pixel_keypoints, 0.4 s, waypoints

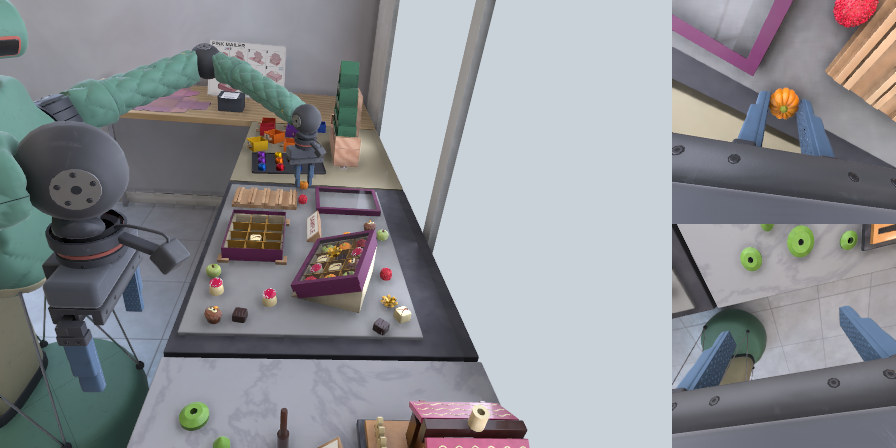R -255 131 478, -9 86 50, 6 51 -86, 110. L -106 -137 1350, -8 86 50, -92 12 -37, 30. Base. Camera 1428, 9 -86 -50

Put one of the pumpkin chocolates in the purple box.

R258541498 L458372426450429431462428428
